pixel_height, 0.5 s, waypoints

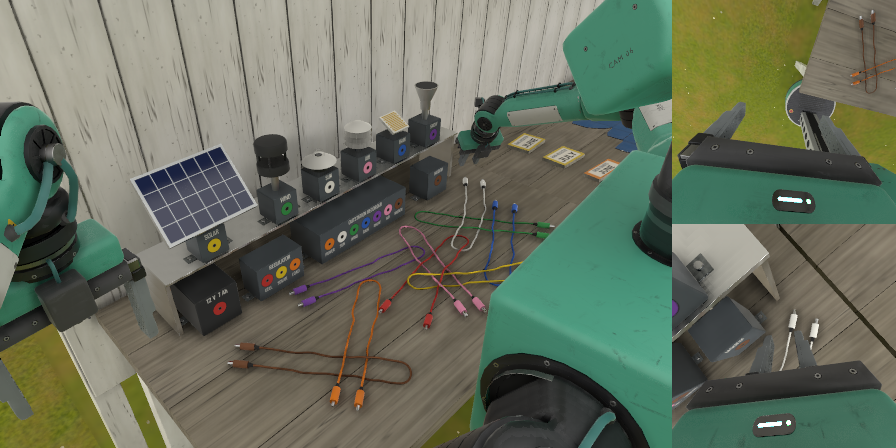R 343 707 1312, -10 87 49, 98 -1 21, 31. L -244 361 319, 0 100 0, 69 0 73, 110. Base. Camera 814, -3 57 82, 100 5 0

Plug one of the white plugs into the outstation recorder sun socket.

R467165064500506500500 L087358453500500500500 B500500500
